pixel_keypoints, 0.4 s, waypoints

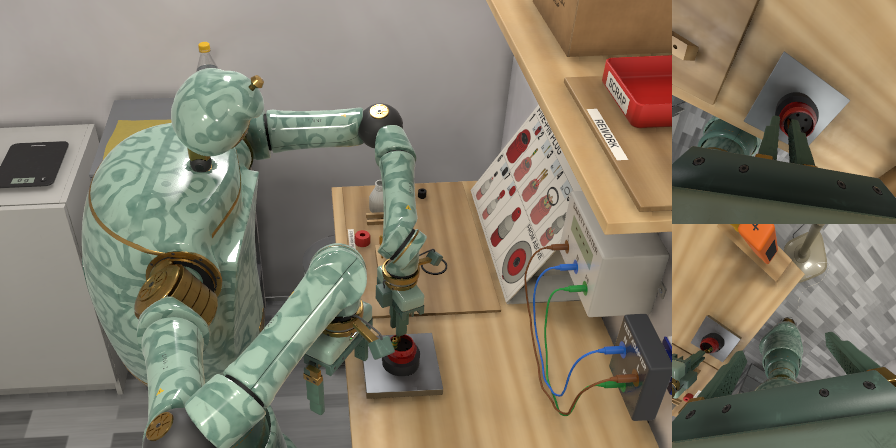R 6 230 1157, 2 78 63, -55 53 -64, 110. L 124 201 1530, 2 79 61, 39 56 -73, 14. Base. Camera 1216, -2 -78 -63

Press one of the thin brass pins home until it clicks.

R503645500527687500479773500 L562554511562630511557613511 B500500500
